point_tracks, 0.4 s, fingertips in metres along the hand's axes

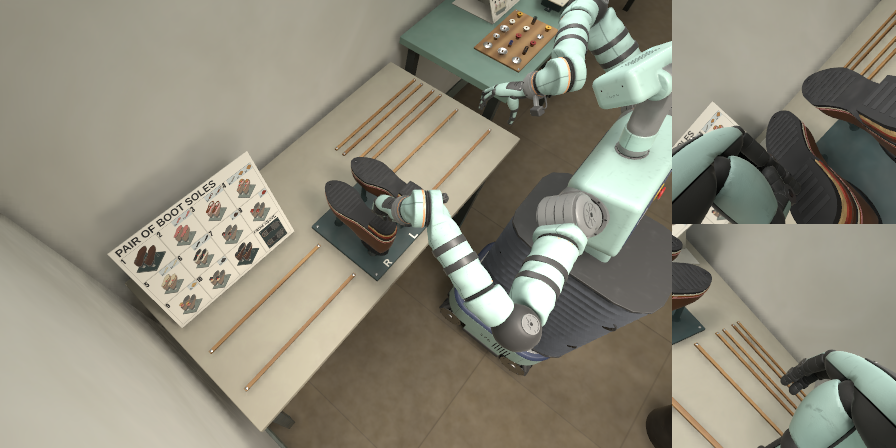R 420 -291 1105, 1 47 88, -75 -58 32, 71, tips 12 -3 104, 18 81 105, 3 81 105. L 122 -14 1053, 1 47 88, 74 59 -32, 0, tips 18 -37 67, 14 -40 105, 5 -36 63. Base. Camera 1158, -1 -47 -88
0: (512.0, 76.2, 0.999)
1: (510.7, 120.7, 1.090)
2: (480.5, 103.4, 1.119)
3 thumb: (0.012, -0.003, 0.104)
4 index: (0.018, 0.081, 0.105)
5 middle: (0.003, 0.081, 0.105)
10: (389.1, 191.6, 0.947)
11: (387.2, 219.9, 1.050)
12: (380.9, 215.2, 1.056)
13 thumb: (0.018, -0.037, 0.067)
14 index: (0.014, -0.040, 0.105)
15 middle: (0.005, -0.036, 0.063)
base: (0.000, 0.000, 0.000)

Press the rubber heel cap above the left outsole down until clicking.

0: (511.8, 76.3, 0.999)
1: (510.6, 120.7, 1.091)
2: (480.3, 103.5, 1.119)
3 thumb: (0.013, -0.003, 0.104)
4 index: (0.018, 0.080, 0.105)
10: (389.5, 190.9, 0.949)
11: (387.5, 219.2, 1.052)
12: (381.3, 214.5, 1.058)
13 thumb: (0.018, -0.038, 0.067)
